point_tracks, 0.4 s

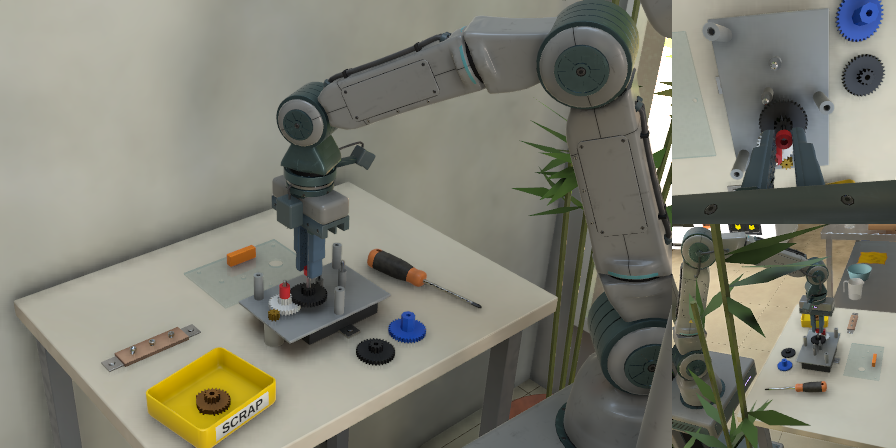R -37 57 1247, -2 88 48, 64 38 -66, 15. Camera 1617, 2 -87 -49
0: (309.0, 186.5, 1.189)
1: (300.5, 258.6, 1.258)
2: (316.0, 268.9, 1.235)

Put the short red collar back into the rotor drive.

0: (308.7, 192.3, 1.193)
1: (303.4, 266.0, 1.257)
2: (312.5, 272.1, 1.244)
